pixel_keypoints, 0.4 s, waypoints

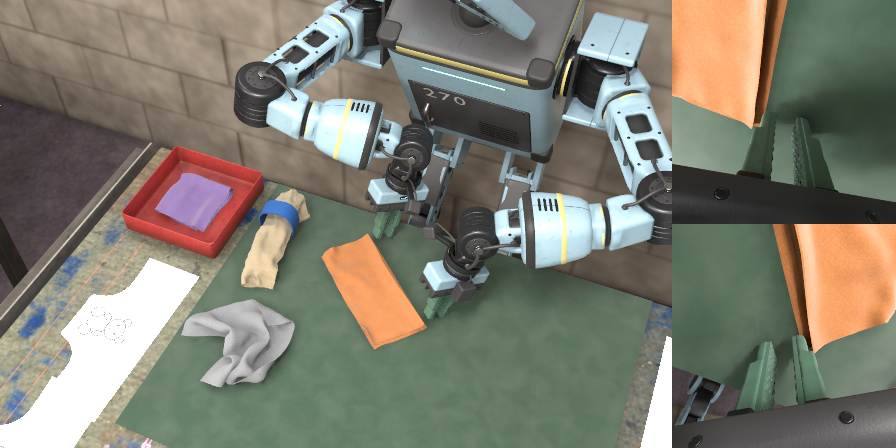R 97 13 1680, -24 75 62, -89 9 -45, 16. L 187 161 1550, -26 70 67, 88 -11 46, 16. Base. Camera 2158, -3 -66 -75

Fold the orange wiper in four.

R553430485552497489534502488 L614556484607613489587622489 B500500500
